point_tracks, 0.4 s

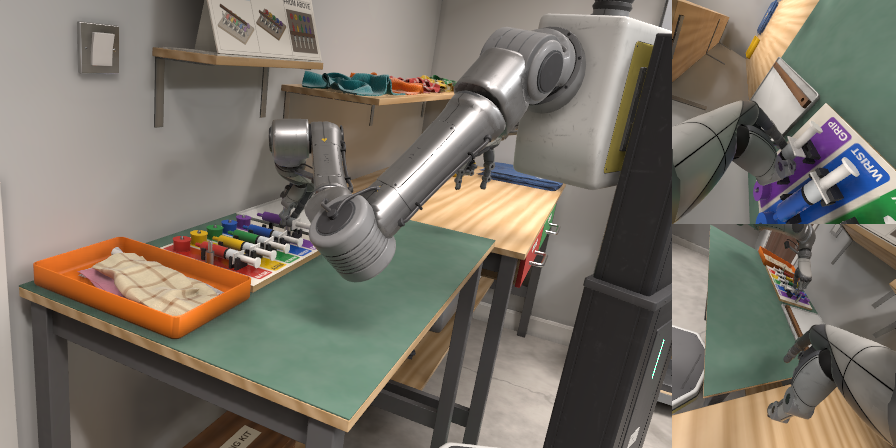R 366 -106 1518, -11 95 29, -91 2 -41, 47, tips 12 8 134, 16 94 136, 7 47 81, -11 43 71. L -107 -10 1268, -38 84 40, -43 22 -87, 8, tips 16 -33 134, 17 -66 135, 7 -49 68, -11 -47 60. Base. Camera 434, 11 -95 -29
0: (478.7, 139.3, 1.483)
1: (480.5, 183.7, 1.532)
2: (460.4, 183.5, 1.505)
3: (0.012, 0.008, 0.134)
4: (0.016, 0.094, 0.136)
5: (0.007, 0.047, 0.081)
6: (-0.011, 0.043, 0.071)
10: (306.3, 172.1, 1.220)
11: (284.2, 220.0, 1.256)
12: (290.5, 217.3, 1.280)
13: (0.016, -0.033, 0.134)
14: (0.017, -0.066, 0.135)
15: (0.007, -0.049, 0.068)
16: (-0.011, -0.047, 0.060)
base: (0.000, 0.000, 0.000)

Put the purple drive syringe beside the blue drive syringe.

0: (478.7, 139.3, 1.483)
1: (480.6, 183.7, 1.532)
2: (460.5, 183.5, 1.505)
4: (0.016, 0.093, 0.136)
5: (0.007, 0.047, 0.080)
6: (-0.011, 0.043, 0.072)
10: (306.2, 175.5, 1.222)
11: (284.9, 222.8, 1.261)
12: (289.4, 220.8, 1.278)
13: (0.016, -0.046, 0.130)
14: (0.018, -0.053, 0.131)
15: (0.007, -0.049, 0.067)
16: (-0.011, -0.046, 0.060)
